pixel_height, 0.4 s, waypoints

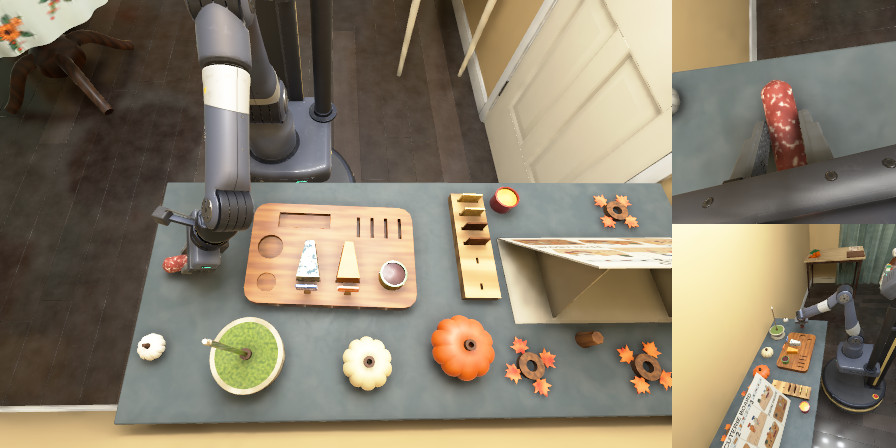R -296 693 229, -58 81 -13, -20 1 98, 32. Base. Camera 734, 2 91 41, 100 -2 0

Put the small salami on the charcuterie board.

R192247095500444500495 B500500500
